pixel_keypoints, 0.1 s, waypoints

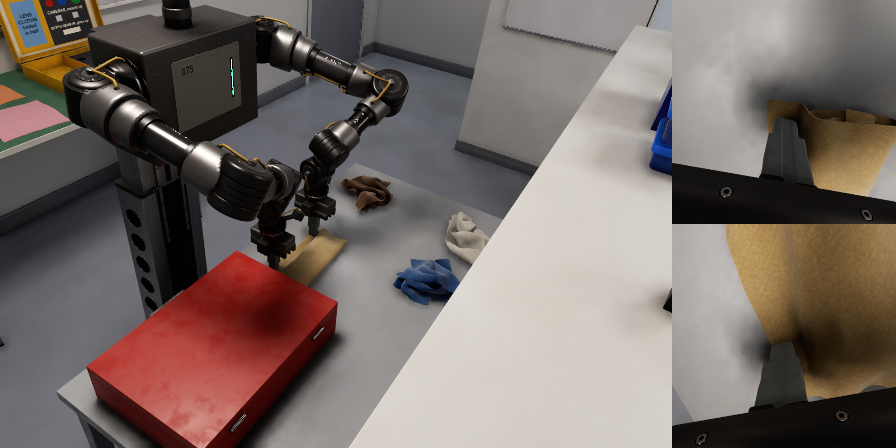R -164 114 1367, -4 78 63, 83 38 -41, 0. L -67 21 1501, -8 81 58, 83 38 -41, 0. Base. Camera 941, 7 -80 -60

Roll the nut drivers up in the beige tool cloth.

R436512501435561501440566501 L479459501 B500500500
